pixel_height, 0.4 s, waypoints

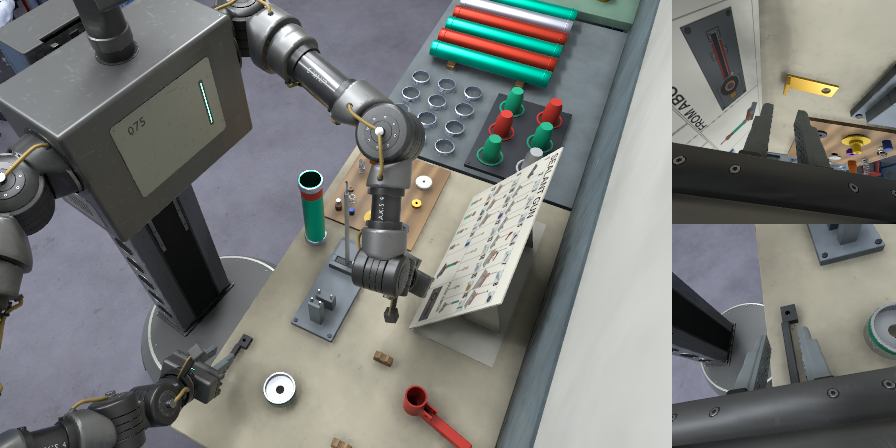R -266 1054 418, 35 64 68, 89 0 -45, 31. L 146 1049 596, 29 85 44, -84 0 54, 25. Base. Camera 1109, -2 82 58, 100 2 0

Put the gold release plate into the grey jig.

R219355055 L413282012500500500500
